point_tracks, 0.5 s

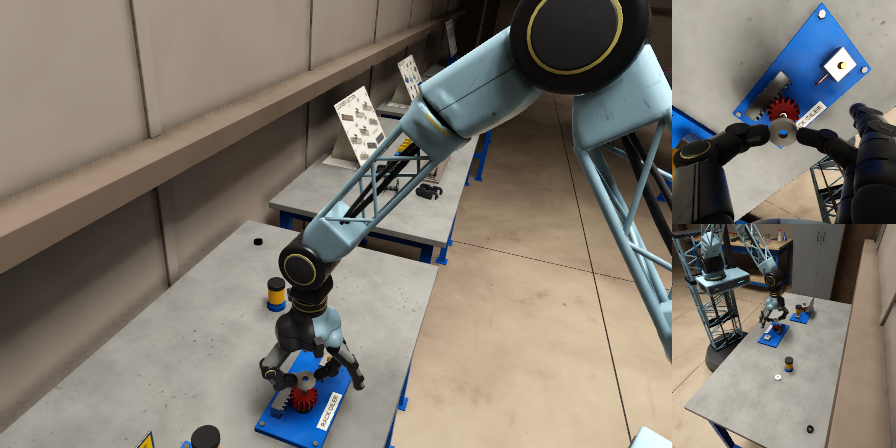R -56 294 874, -6 87 49, 94 -11 32, 31, tips 0 -29 158, 30 94 177, 0 25 159, -30 95 176. Base. Camera 773, 6 -87 -49
0: (307.3, 331.0, 0.816)
1: (291.8, 382.5, 0.866)
2: (318.1, 376.6, 0.882)
3: (0.000, -0.029, 0.158)
4: (0.030, 0.094, 0.177)
5: (0.000, 0.025, 0.159)
6: (-0.030, 0.095, 0.176)
base: (0.000, 0.000, 0.000)

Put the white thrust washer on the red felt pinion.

0: (305.6, 338.5, 0.832)
1: (294.2, 387.8, 0.885)
2: (312.7, 383.5, 0.897)
3: (0.000, -0.026, 0.156)
5: (0.000, 0.020, 0.157)
